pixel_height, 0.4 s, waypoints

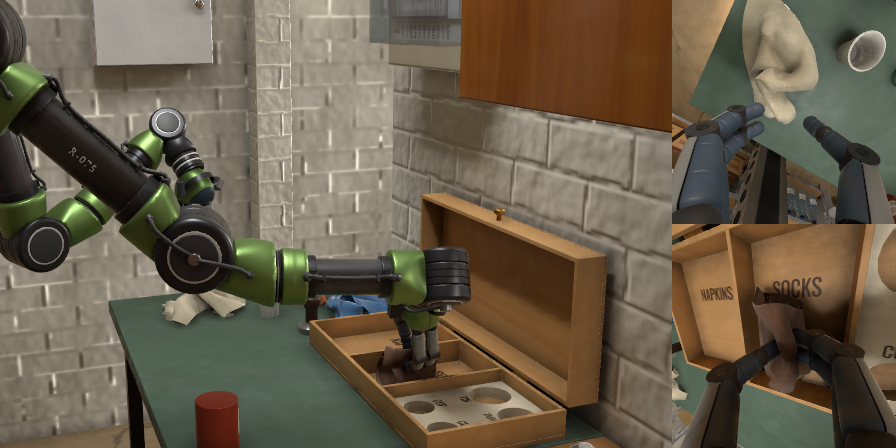R 121 522 1331, 0 90 43, 38 40 -83, 8, tips 0 -10 144, 12 14 146, -12 16 146. L -281 439 1717, 0 100 -1, 80 -1 -60, 43, tips 0 30 146, 12 -29 146, -12 -29 147. Base. Camera 586, 0 23 97, 100 0 0

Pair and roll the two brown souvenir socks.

R415364051510498505492t500520489i500483493m500483493 L196243146500500500499t500501500i500500500 B500500500
